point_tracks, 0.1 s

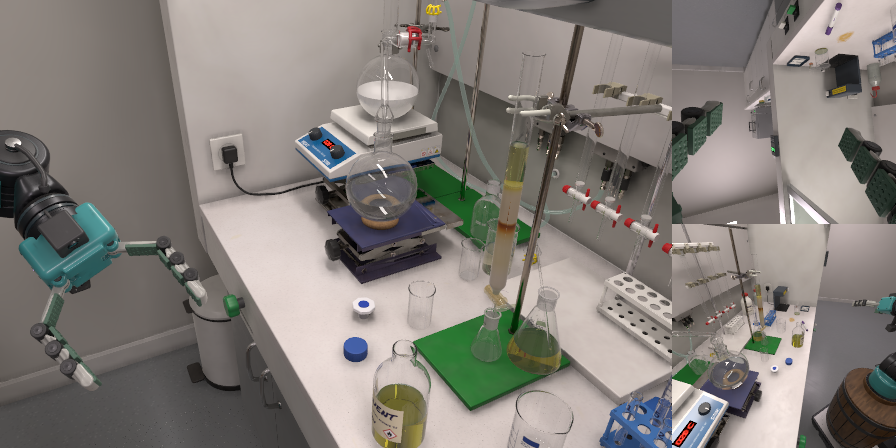R -184 117 547, 69 67 -25, 71 -58 40, 116. Camera 696, -1 -85 -53
0: (81.0, 257.2, 0.577)
1: (89.8, 388.2, 0.519)
2: (205.5, 297.3, 0.574)

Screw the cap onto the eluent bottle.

0: (112.0, 250.2, 0.599)
1: (137.6, 369.7, 0.552)
2: (227.7, 295.5, 0.614)
